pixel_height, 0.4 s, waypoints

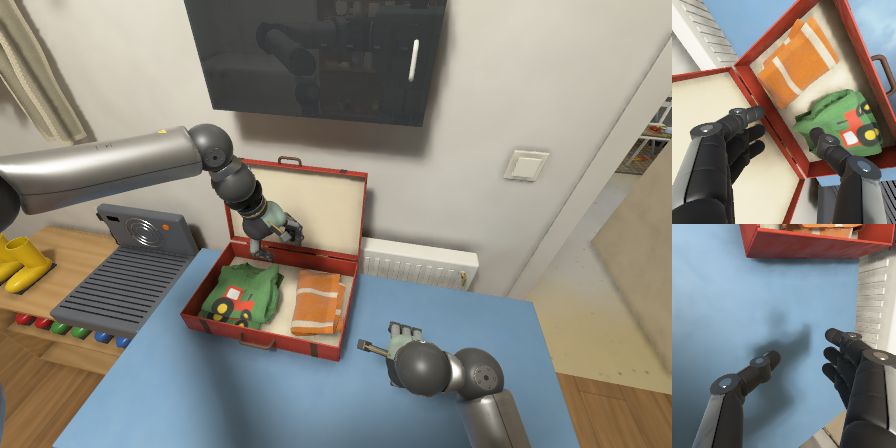R 137 662 306, 3 88 47, 25 -46 85, 49, tips 0 -13 145, 23 54 147, 0 54 147, -23 54 147. L -132 521 517, 23 94 24, -73 33 -60, 51, tips 0 39 146, 23 -31 147, 0 -30 147, -23 -30 147. Base. Head 12 41. Camera 774, 0 66 75, 100 0 0

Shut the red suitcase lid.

R396356111500500500501t500500500i500500500m500499500r500500500 L274224300515471484489t500493500i500503500m500503500r500503500 B500500500
